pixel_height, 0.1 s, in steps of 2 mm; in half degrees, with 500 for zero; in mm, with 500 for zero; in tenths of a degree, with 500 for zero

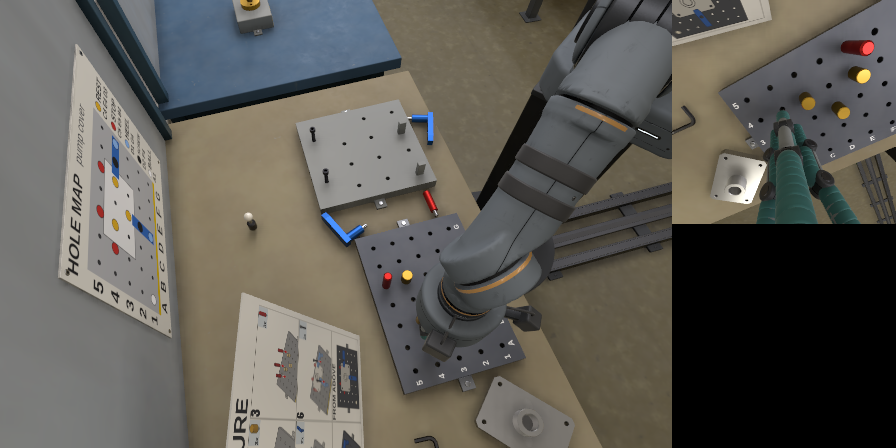R 135 662 149, 0 100 0, -50 0 87, 14. Base. Camera 1606, -4 88 47, 100 4 0

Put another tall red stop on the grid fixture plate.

R434333471500500500486 B500500500
